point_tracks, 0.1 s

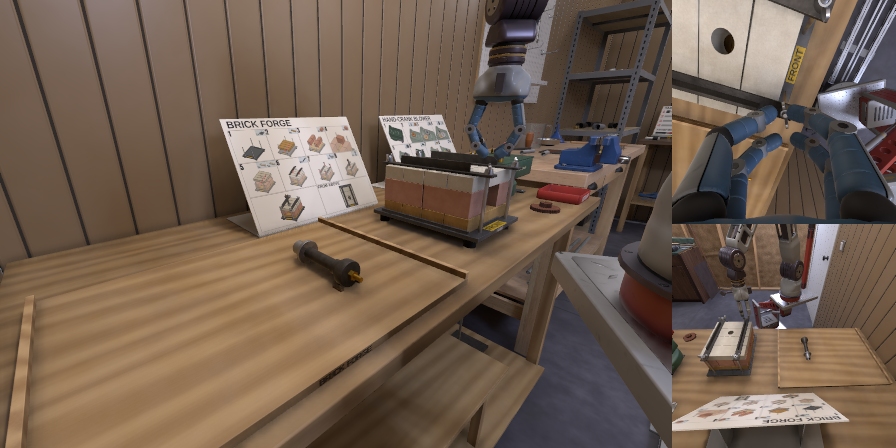R 307 -146 615, 0 94 34, 86 17 -48, 9, tips 18 -15 146, 18 11 145, -18 14 147, -18 -10 145. Base. Camera 1096, -1 -94 -34
0: (501.2, 82.9, 0.574)
1: (482.3, 148.8, 0.622)
2: (498.7, 149.6, 0.608)
3: (0.018, -0.015, 0.146)
4: (0.018, 0.011, 0.145)
5: (-0.018, 0.014, 0.147)
6: (-0.018, -0.010, 0.145)
base: (0.000, 0.000, 0.000)

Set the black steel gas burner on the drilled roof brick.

0: (495.1, 77.7, 0.564)
1: (470.1, 145.1, 0.612)
2: (499.2, 145.9, 0.597)
3: (0.018, -0.026, 0.147)
4: (0.018, 0.025, 0.147)
5: (-0.018, 0.025, 0.147)
6: (-0.018, -0.025, 0.147)
